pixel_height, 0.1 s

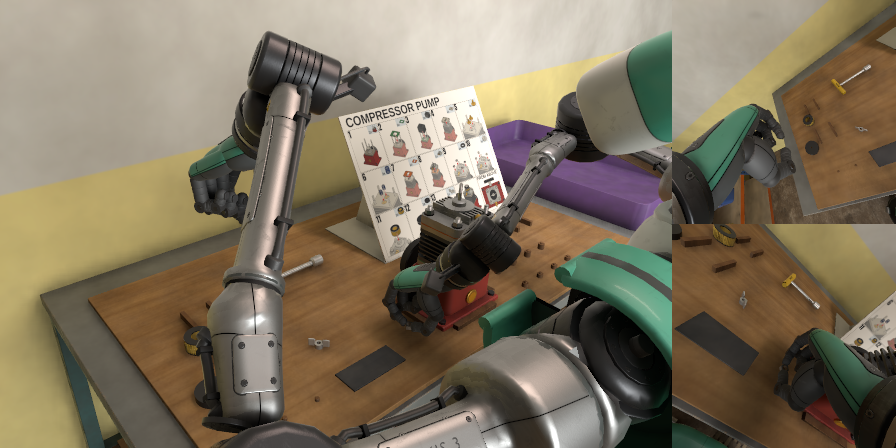R 121 553 709, -2 100 1, -71 -2 70, 2, tips 17 34 106, 18 58 108, 6 44 63, -10 42 56, -22 42 51. L -97 294 554, 0 100 0, 70 0 -72, 7, tips 18 -31 106, 18 -63 107, 6 -43 74, -10 -40 66, -21 -39 59. Base. Camera 578, 0 46 89, 100 -1 0

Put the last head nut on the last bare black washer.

R410305070500500500498t500505498i500495498m500500500r500500500l500500500 L248230284500500500501t500500500i500501501m500500500r500500500l500500500 B500500500
